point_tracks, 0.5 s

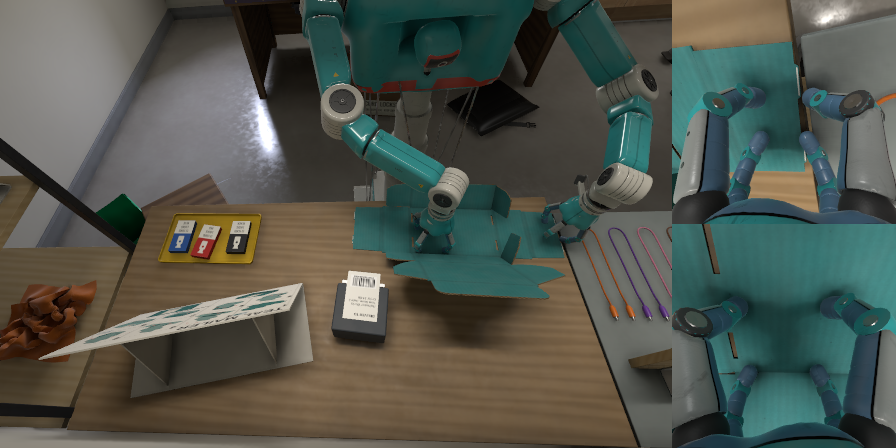R 256 37 889, 7 52 85, 66 62 -43, 79, tips 0 -47 123, 47 0 123, 0 45 123, -47 0 123. L 578 13 874, -7 45 89, 85 -45 29, 45, tips 0 30 123, 29 0 123, 0 -29 123, -30 0 124. Base. Camera 810, -7 -52 -85
0: (438.9, 212.0, 0.787)
1: (416.0, 225.2, 0.911)
2: (444.8, 248.6, 0.868)
3: (0.000, -0.047, 0.123)
4: (0.047, 0.000, 0.123)
5: (0.000, 0.045, 0.123)
6: (-0.047, 0.000, 0.123)
10: (587.7, 205.3, 0.767)
11: (561.8, 222.5, 0.883)
12: (545.7, 233.6, 0.864)
13: (0.000, 0.030, 0.123)
14: (0.029, 0.000, 0.123)
15: (0.000, -0.029, 0.123)
16: (-0.030, 0.000, 0.124)
base: (0.000, 0.000, 0.000)

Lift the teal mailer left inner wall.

0: (437.4, 214.3, 0.796)
1: (414.6, 226.2, 0.920)
2: (443.9, 250.2, 0.877)
3: (0.000, -0.047, 0.124)
4: (0.047, 0.000, 0.124)
5: (0.000, 0.048, 0.123)
6: (-0.044, 0.000, 0.124)
10: (585.4, 206.3, 0.769)
11: (559.7, 223.0, 0.886)
12: (543.3, 234.1, 0.867)
13: (0.000, 0.030, 0.124)
14: (0.028, 0.000, 0.123)
16: (-0.031, 0.000, 0.124)
